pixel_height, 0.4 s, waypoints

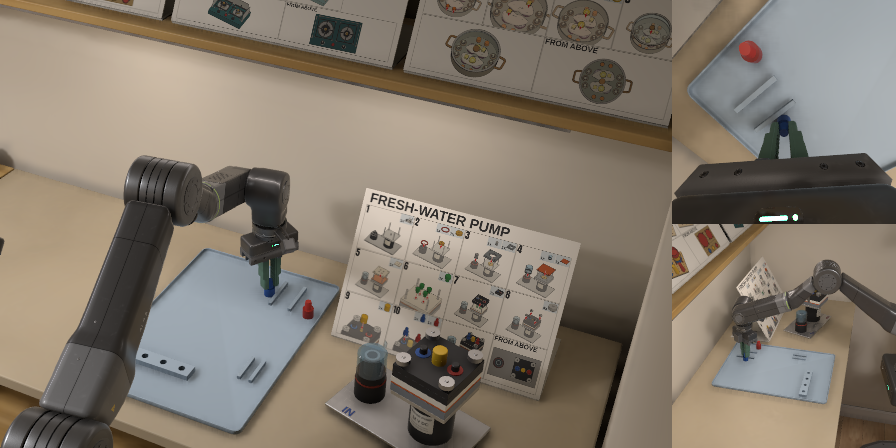R -95 1180 1537, 0 100 0, -84 0 -55, 13. Base. Camera 1219, 2 56 83, 100 -4 0

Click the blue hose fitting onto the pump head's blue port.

R274273070500500500487 B500500500
